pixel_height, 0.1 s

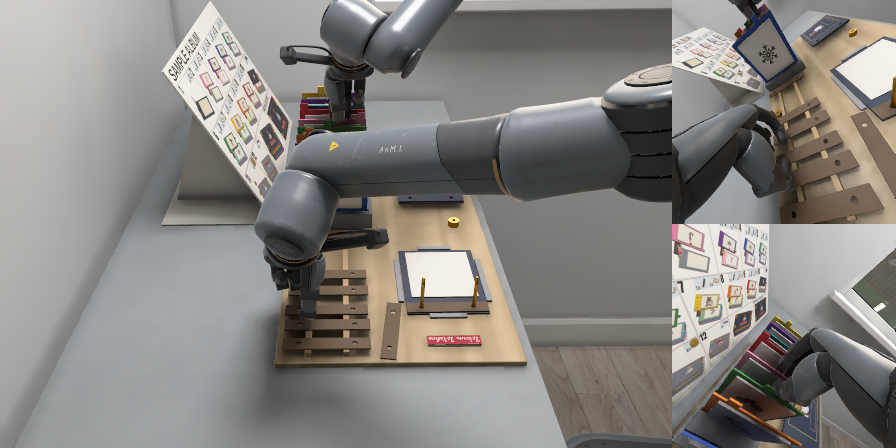R 0 429 1007, -1 100 7, 0 -7 100, 9, tips 17 34 123, 25 59 125, 6 60 124, -13 40 67. L -47 549 693, 1 100 0, 18 0 -98, 11, tips 17 -27 107, 26 -65 109, 6 -44 75, -13 -40 67. Base. Camera 582, -1 53 85, 100 1 0

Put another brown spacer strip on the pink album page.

R338122151500500500501t500500500i500500500m500500500r500500500 L305300033500500500501t500500500i500500500m500499499r500500500 B500500500
